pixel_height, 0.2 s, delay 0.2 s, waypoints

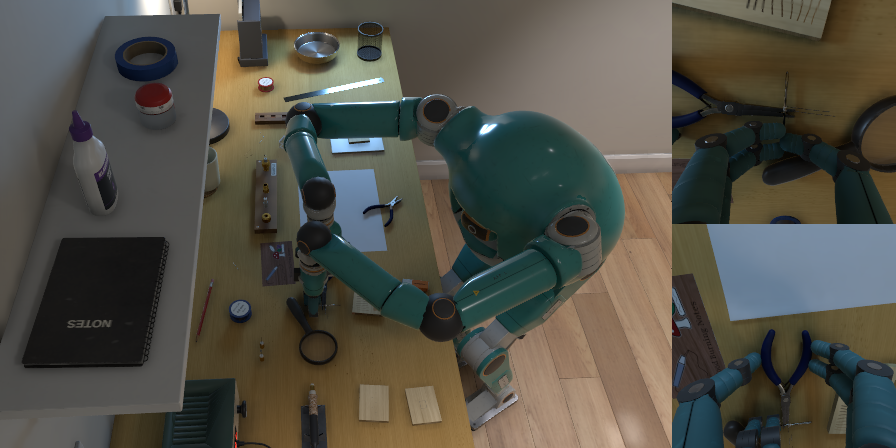R -13 1276 1059, 5 100 0, 100 -5 3, 52, tips 0 -33 145, 12 37 146, -12 35 146. L -38 1289 942, -3 100 1, 6 1 -100, 0, tips 0 5 132, 12 -7 133, -12 -7 133. Base. Camera 1294, 1 73 68, 100 -1 0

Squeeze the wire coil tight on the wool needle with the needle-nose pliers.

R323263018500501499479t500504500i500494500m500495500 L311305004499500501500t500483488i500514490m500515490 B500500500
